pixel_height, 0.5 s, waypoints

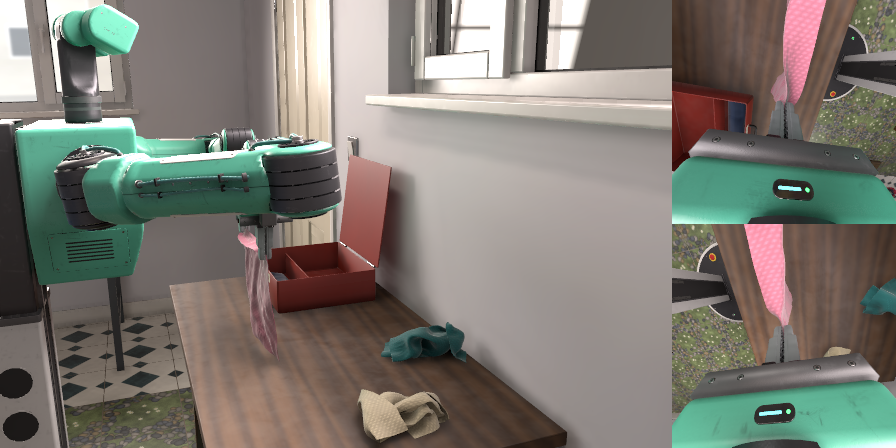R -156 351 1221, -5 99 13, 94 0 33, 3. L -233 347 1447, 4 99 -14, -94 -1 -34, 3. Base. Camera 618, 0 23 97, 100 2 0

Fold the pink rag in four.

R264252267 L243226271500500500501 B500500500
